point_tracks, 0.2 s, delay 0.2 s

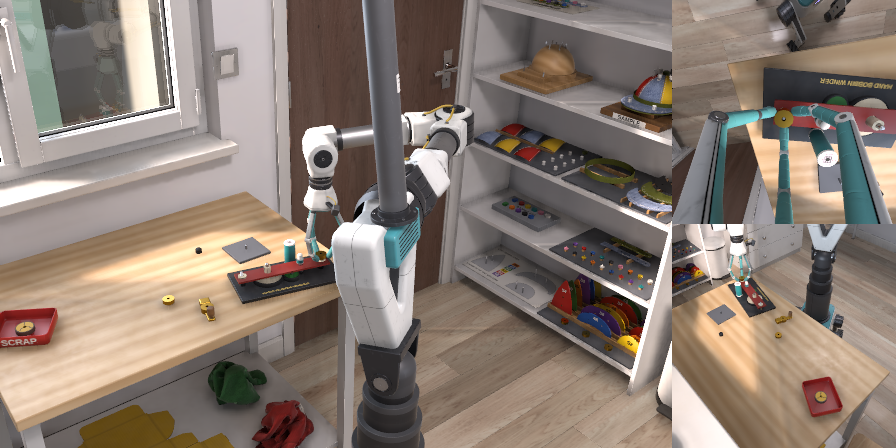R -40 80 1957, -1 87 49, -100 -2 2, 27, tips 0 -20 199, 17 9 200, -17 10 200. Base. Camera 1854, 1 -87 -49
0: (319.7, 213.3, 1.898)
1: (328.7, 253.3, 1.956)
2: (311.1, 252.9, 1.957)
3: (0.000, -0.020, 0.199)
4: (0.017, 0.009, 0.200)
5: (-0.017, 0.010, 0.200)
base: (0.000, 0.000, 0.000)

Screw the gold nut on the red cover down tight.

0: (319.9, 213.4, 1.898)
1: (323.7, 255.5, 1.947)
2: (316.4, 251.2, 1.966)
3: (0.000, -0.011, 0.198)
4: (0.009, 0.005, 0.197)
5: (-0.010, 0.005, 0.197)
